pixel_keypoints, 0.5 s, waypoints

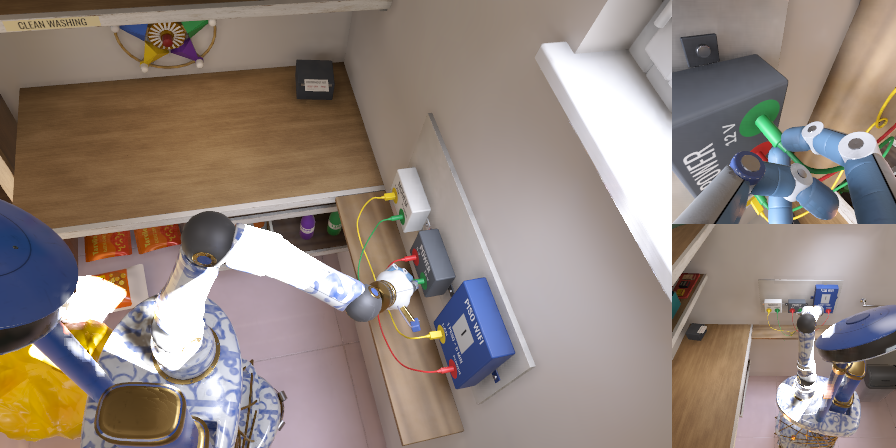R 175 138 1306, 49 -6 87, -86 14 49, 15, tips 0 28 102, 8 2 140, -10 1 140. Base. Camera 2236, 11 -51 -85

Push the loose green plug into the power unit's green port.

R549600499574587502565588496t500500500i490498494m512499494
